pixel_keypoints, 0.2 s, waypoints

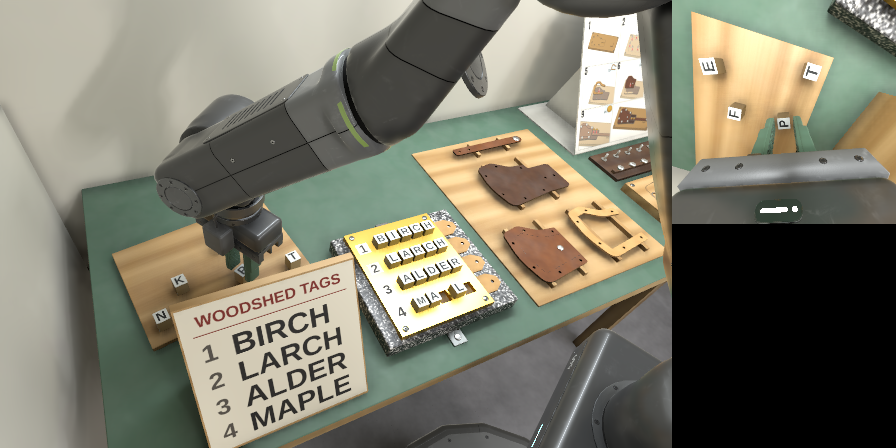R -135 61 624, -10 67 73, 82 48 -33, 26. Base. Camera 554, 10 -67 -74

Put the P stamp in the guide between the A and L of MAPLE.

R401479510396555507417577510
